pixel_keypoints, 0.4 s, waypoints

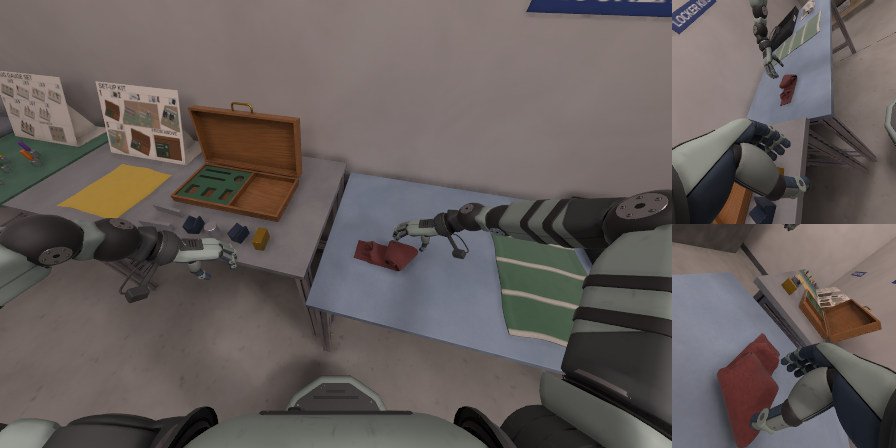R 227 63 700, -10 59 80, -93 -35 15, 70, tips 12 -2 104, 18 81 106, 3 81 105, -11 82 102. L -272 108 523, 1 64 77, -86 39 -31, 42, tips 13 -12 104, 18 -67 105, 3 -67 106, -11 -67 102. Base. Head 0 50. Camera 1468, 0 -64 -77

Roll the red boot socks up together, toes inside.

R615527504592556522574533494t500500500i500500500m500500500 L358523500t500500500m500500500 B500500500
